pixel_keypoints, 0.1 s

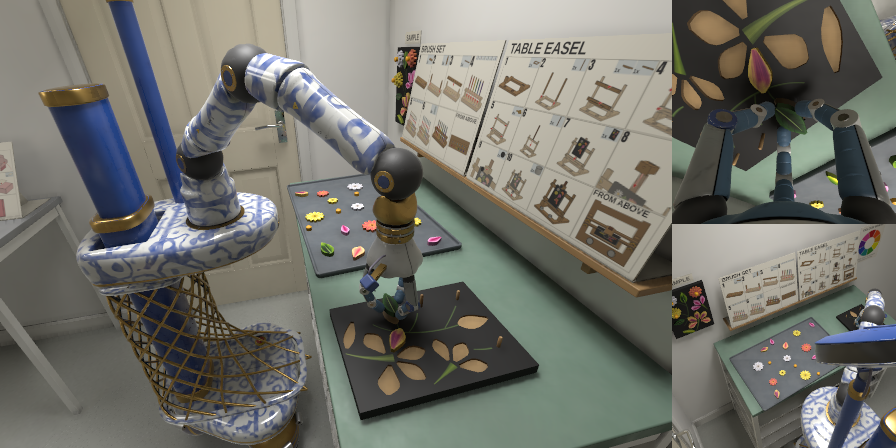R 105 147 582, 7 87 48, -45 -40 80, 28, tips 0 -20 146, 20 12 147, -20 11 146. Base. Camera 470, -6 -87 -49

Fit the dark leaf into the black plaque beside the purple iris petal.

R557537503562627513550612492t500501499i496498499m503500499
